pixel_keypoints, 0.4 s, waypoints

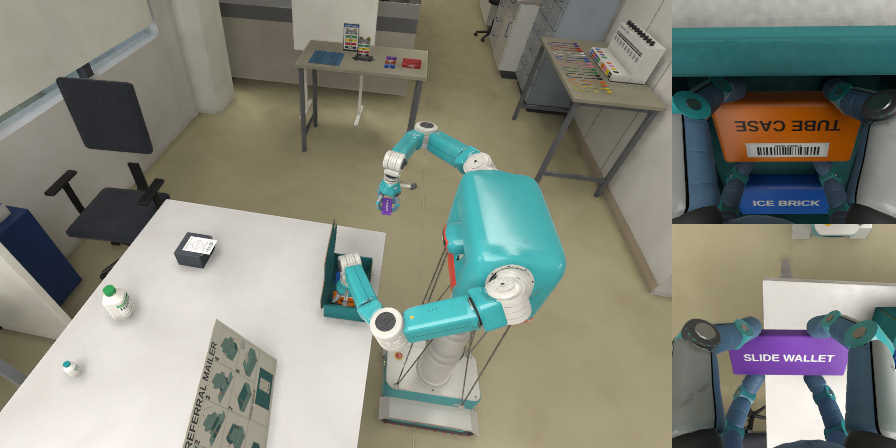R 208 -79 1510, -2 70 71, -80 41 -43, 53, tips 0 -32 123, 32 0 122, 0 34 122, -33 0 123. L 42 284 1398, -2 70 71, -81 41 -42, 79, tips 0 47 123, 46 0 123, 0 -45 123, -44 0 123. Base. Camera 2097, 2 -70 -71

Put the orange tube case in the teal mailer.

R554435500555465498544474502t500516494i482493494m494483494r523493491 L511585504500621506518604501t500486498i478496496m497525496r524496495 B500500500
